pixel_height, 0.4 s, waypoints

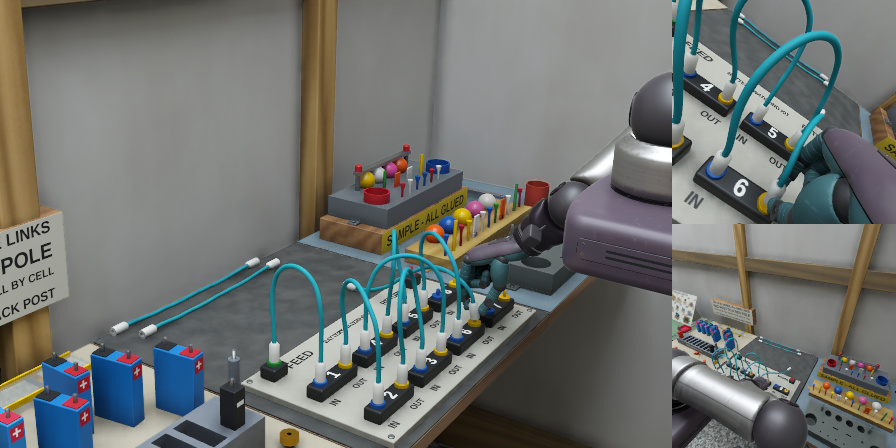R 257 645 1367, -13 99 -5, -86 -8 50, 2, tips 15 36 124, 15 62 125, 7 45 64, -10 42 57, -22 42 52. Base. Camera 714, 1 35 94, 100 -3 0

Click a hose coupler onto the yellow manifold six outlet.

R475305069501500499504t500495500i500500501m500499509r500498509l500498505 B500500500
